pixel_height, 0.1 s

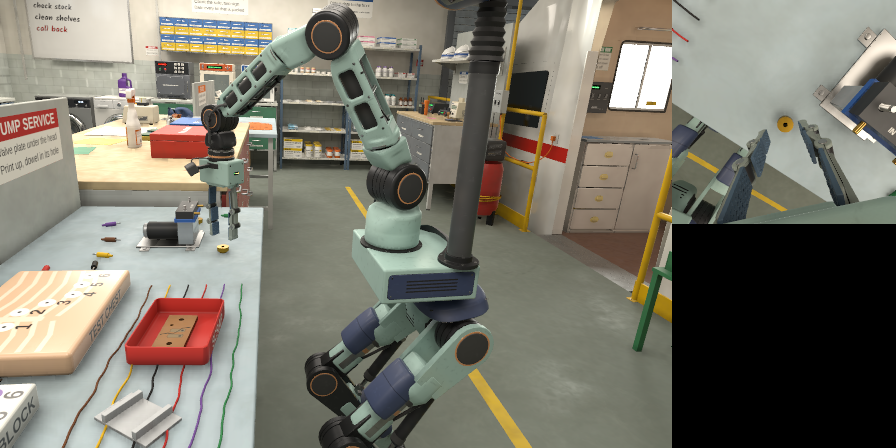R -272 390 1135, 0 100 1, -87 0 50, 50. Base. Camera 455, 1 31 95, 100 -5 0

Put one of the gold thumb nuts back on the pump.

R222233050500500500500 B500500500
